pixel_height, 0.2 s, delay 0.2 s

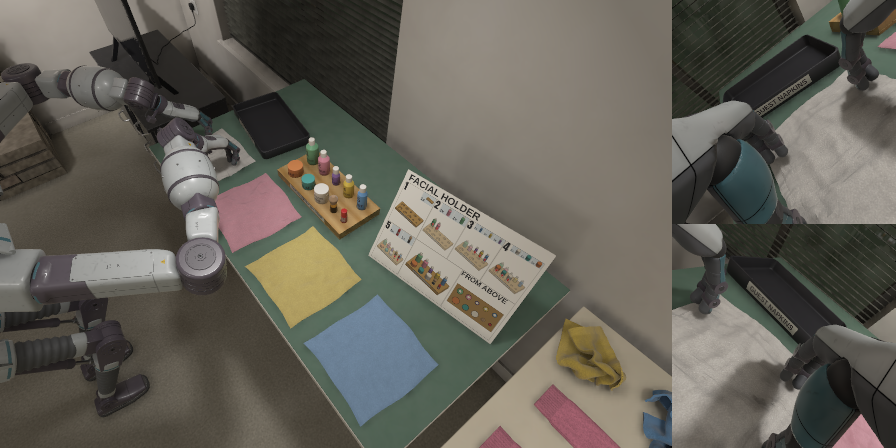R -421 1014 1031, 0 100 -1, 66 0 75, 78, tips 21 7 154, 30 105 155, 6 105 155. L -544 1014 1185, 1 100 1, -88 1 -48, 80, tips 21 -7 154, 30 -106 156, 6 -108 155. Base. Camera 1054, -1 80 60, 100 1 0

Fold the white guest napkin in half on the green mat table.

R221165037501500500506t501499499i500505499m500506500 L195137036500500500504t501500500i500495499m500498500 B500500500
